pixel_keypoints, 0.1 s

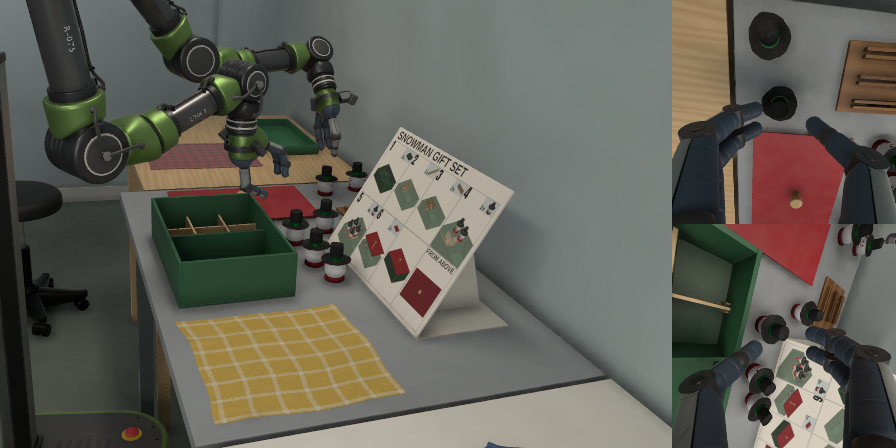R -136 -91 1519, 36 58 73, 56 -76 32, 44, tips 0 -31 145, 12 30 147, -12 30 147. L -16 -199 1862, 5 91 41, 36 37 -86, 45, tips 0 32 146, 12 -30 147, -12 -30 147. Base. Camera 636, 8 -93 -37

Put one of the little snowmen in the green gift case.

R416377501426449505452419500t500500500i500500500m500500500 L490316500497390498487378502t500500500i500500500m500500500 B500500500
